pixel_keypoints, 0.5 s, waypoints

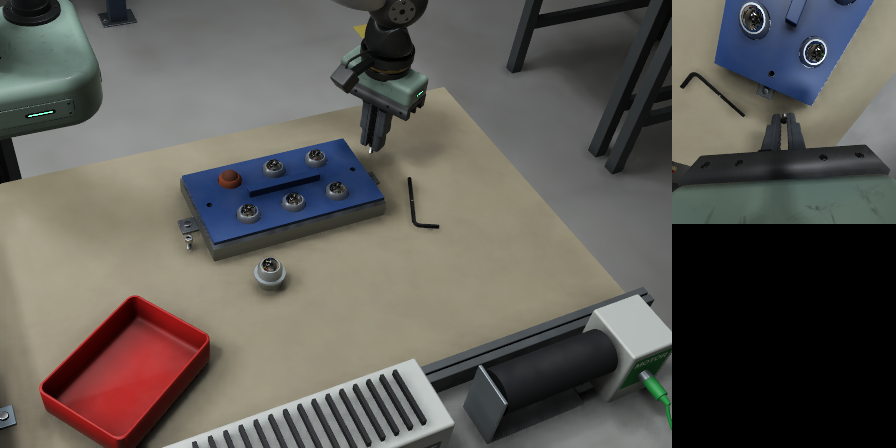R 52 -120 1119, -9 69 71, -81 -47 35, 8. Camera 751, 9 -69 -71

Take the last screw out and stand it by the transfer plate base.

R546277509540387509530377508
